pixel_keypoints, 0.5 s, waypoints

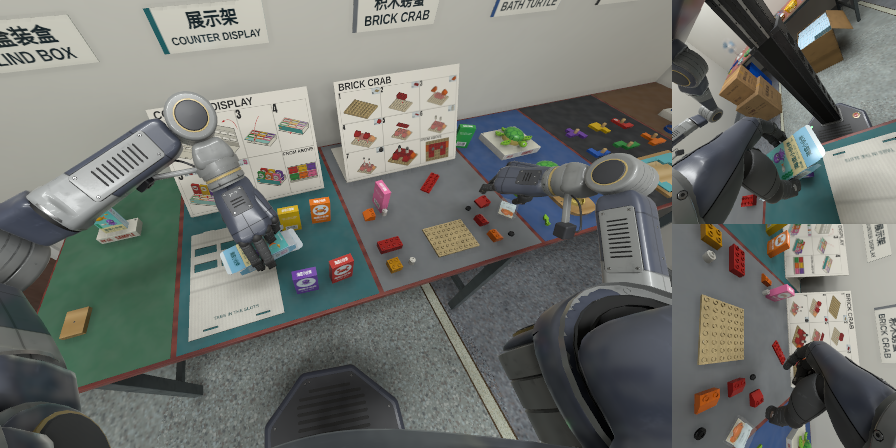R 418 -72 649, 28 15 95, -87 -37 31, 41, tips 15 9 125, 15 85 125, 6 44 74, -10 40 66, -22 39 59. L -147 49 481, 7 58 81, -55 -65 52, 51, tips 15 -13 124, 24 -79 125, 6 -80 125, -10 -43 56, -22 -42 51. Base. Camera 615, 0 -59 -81

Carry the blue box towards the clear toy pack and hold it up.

R700451614694470594668455595t500500500i500501500m500500501r500500500l500500500 L364520309399558350405602351t501483498i499508499m500508498r500501500l500500500 B500500500
